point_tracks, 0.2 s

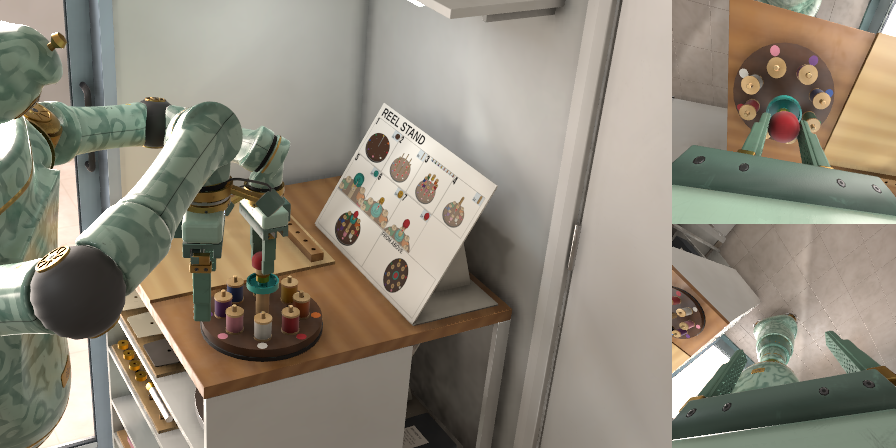R -168 79 1354, -5 88 47, 5 48 -88, 110. L -130 65 1865, -5 88 47, -44 -44 78, 39. Base. Camera 1086, 5 -88 -47
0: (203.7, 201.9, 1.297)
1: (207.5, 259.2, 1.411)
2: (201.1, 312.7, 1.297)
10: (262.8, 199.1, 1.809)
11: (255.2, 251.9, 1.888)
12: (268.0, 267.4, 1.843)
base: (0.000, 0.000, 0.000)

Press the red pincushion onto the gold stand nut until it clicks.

0: (203.6, 201.8, 1.297)
1: (207.4, 259.1, 1.411)
2: (201.0, 312.6, 1.297)
10: (263.1, 201.5, 1.811)
11: (259.5, 259.0, 1.876)
12: (264.0, 264.5, 1.860)
